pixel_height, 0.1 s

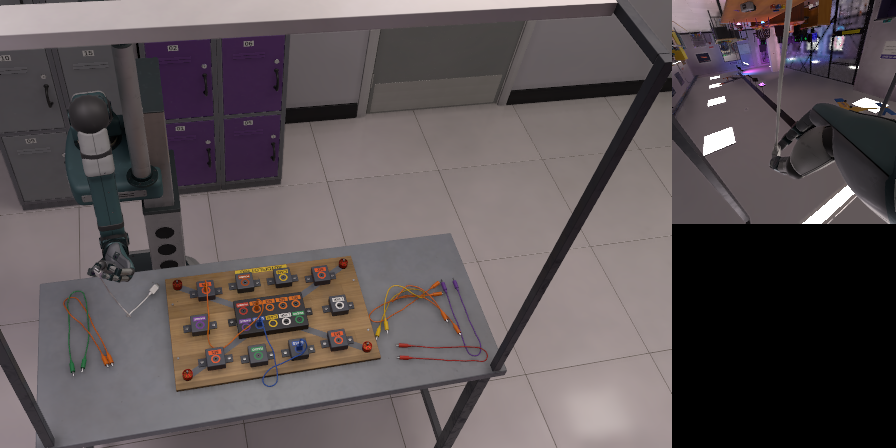R -418 1457 1005, -34 -69 -64, 88 1 -48, 5, tips 13 33 124, 16 61 125, 7 45 64. Base. Camera 1846, 8 77 63, 100 -10 0

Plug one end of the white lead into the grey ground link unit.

R097257443492505504495t500505499i501495499m500500501 B500500500
